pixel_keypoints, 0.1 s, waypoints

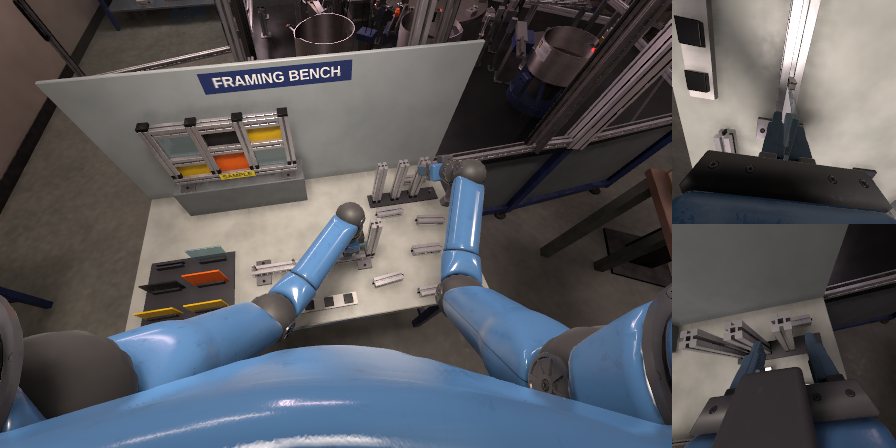R 314 -182 912, -11 -25 96, 99 -14 8, 58. L 38 92 919, 0 50 86, -16 -85 50, 9. Base. Camera 909, 0 -50 -86

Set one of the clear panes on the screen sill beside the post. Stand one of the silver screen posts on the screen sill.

R602419550576418544597414544 L512514499509531504512549495 B500500500
